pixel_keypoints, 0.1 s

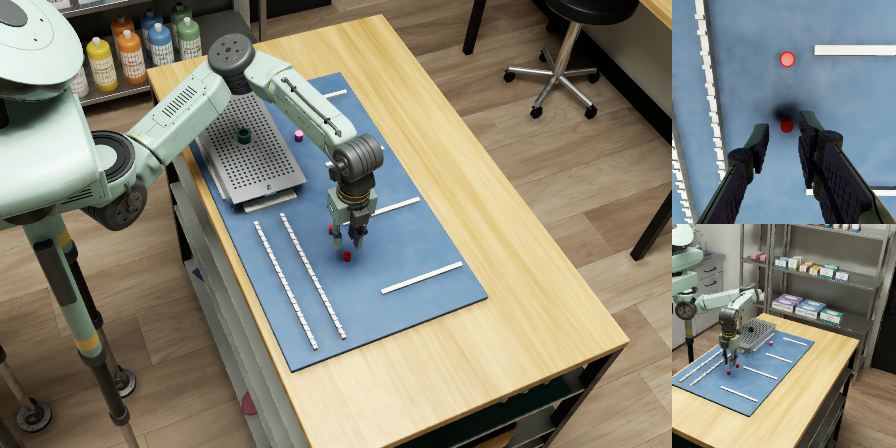R 21 30 1510, -7 60 80, 91 -29 30, 29. Base. Camera 1289, 6 -61 -79

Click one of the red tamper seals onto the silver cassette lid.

R516478509501537509522527508 B500500500
